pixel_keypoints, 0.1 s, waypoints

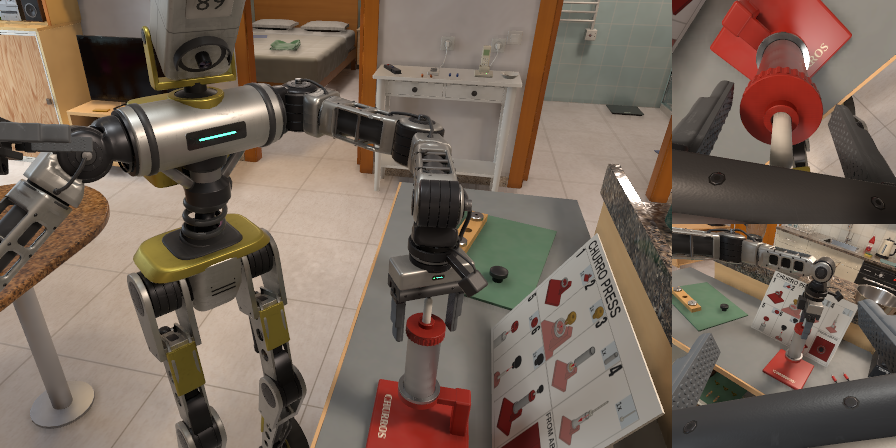R -335 -107 649, 97 -1 25, 25 5 -97, 110. L 135 155 775, 0 87 49, -97 13 -23, 76. Base. Camera 737, 0 -87 -49

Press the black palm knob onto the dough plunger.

R135369500 L597517475560629477619613478 B500500500
